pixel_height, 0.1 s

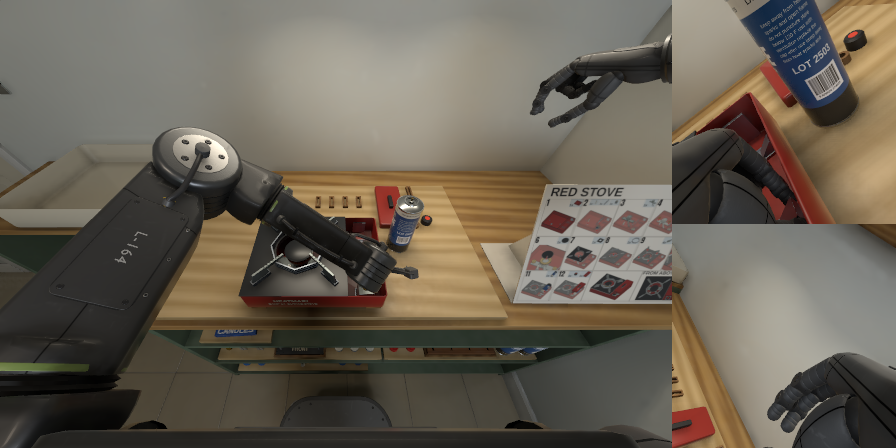R 357 157 390, -16 95 26, -51 -30 81, 20, tips 13 23 104, 20 56 106, 5 56 105, -8 34 56, -18 33 50. L 93 509 306, 11 99 2, -1 2 -100, 5, tips 14 -27 104, 14 -50 105, 6 -38 53, -8 -36 47, -18 -35 43. Base. Head 0 48. Camera 565, 0 74 67, 100 0 0

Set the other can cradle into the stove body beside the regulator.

R547113408500500500499t500500500m500500500r500500500l500500500 L371268047500500500495t501490496i501511496m500500500r500500500l500500500 B500500500
